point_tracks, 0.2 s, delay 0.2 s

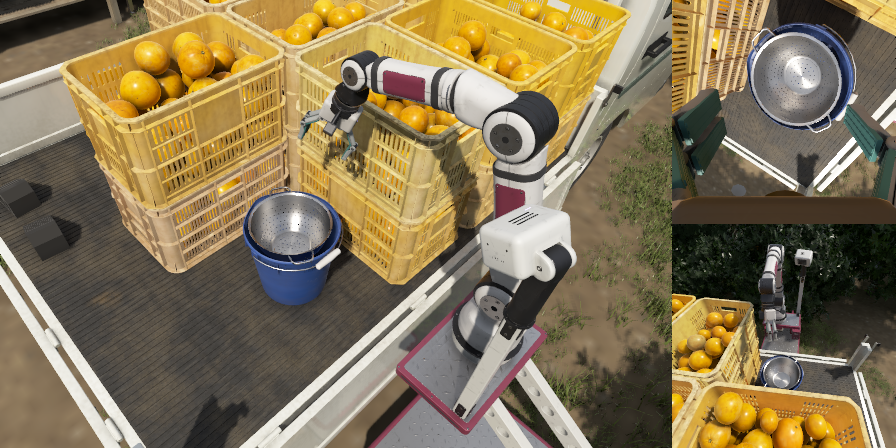R -29 -197 1209, -34 48 81, 86 51 6, 105. Camera 1308, 5 -67 -74
0: (340.1, 110.7, 1.111)
1: (301.5, 130.0, 1.205)
2: (345.2, 156.1, 1.212)

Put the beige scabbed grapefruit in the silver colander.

0: (344.4, 65.2, 1.076)
1: (303.7, 89.7, 1.168)
2: (350.1, 114.5, 1.180)
